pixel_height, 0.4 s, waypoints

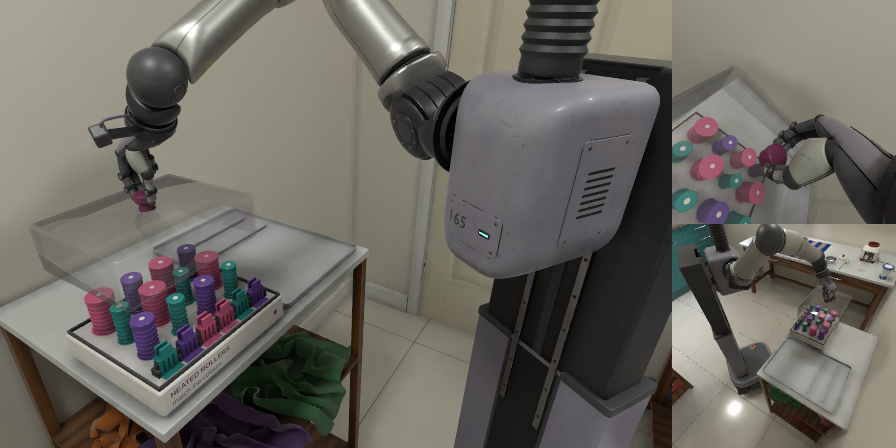R -291 258 612, 4 100 1, -74 2 67, 24, tips 13 20 104, 21 56 105, 6 57 105, -8 36 47. Base. Camera 521, 0 45 89, 100 -1 0

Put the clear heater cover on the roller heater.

R164239192500500499485t502521494i498489497m499491497r500500500 B500500500
